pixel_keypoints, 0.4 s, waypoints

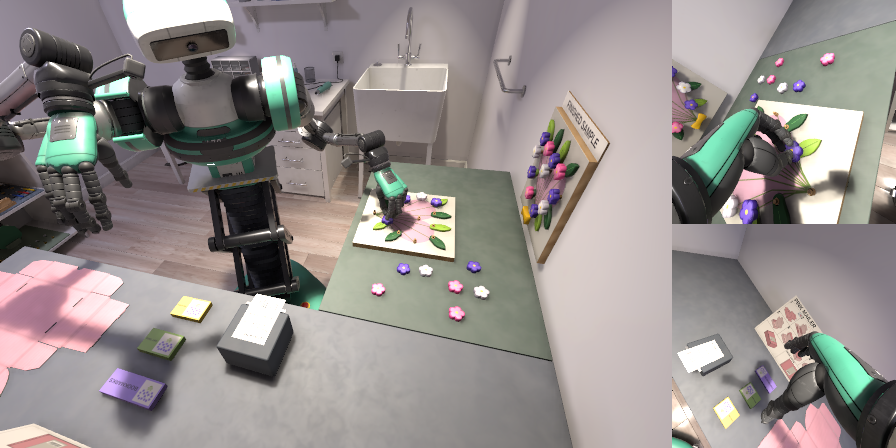R -361 -37 506, 7 76 65, 19 63 -75, 96, tips 15 -12 123, 21 106 124, 4 106 125, -13 107 122, -28 104 102. L 157 -32 955, 6 76 65, -53 -53 66, 3, tips 15 -40 123, 24 -58 125, 6 -57 124, -10 -40 65, -21 -40 59. Base. Camera 667, -7 -76 -65

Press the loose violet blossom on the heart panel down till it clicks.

R234360500 L552438508549485504551489511t499503502i501500501m500499501r500500501l500500499 B500500500
